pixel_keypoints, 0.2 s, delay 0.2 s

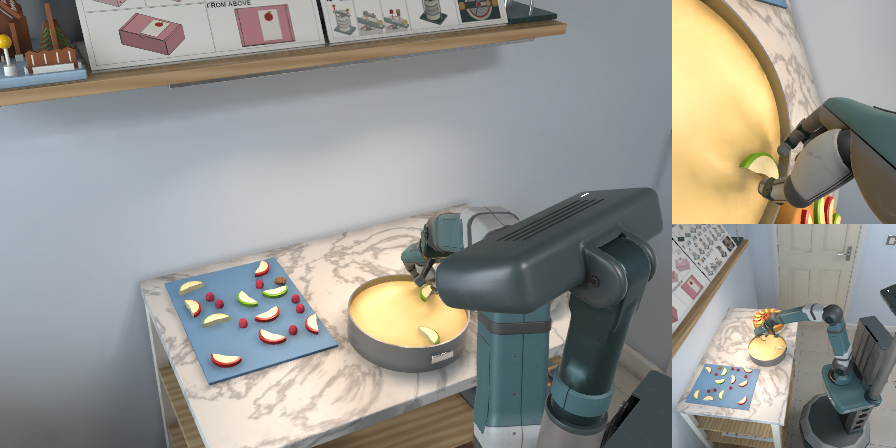R 195 128 1439, 35 70 62, -58 -36 73, 19, tips 16 23 125, 15 71 126, 7 44 74. Base. Camera 894, 1 -87 -50

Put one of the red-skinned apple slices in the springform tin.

R538516481562576486545565487t499495500i500504500m500500501 B500500500
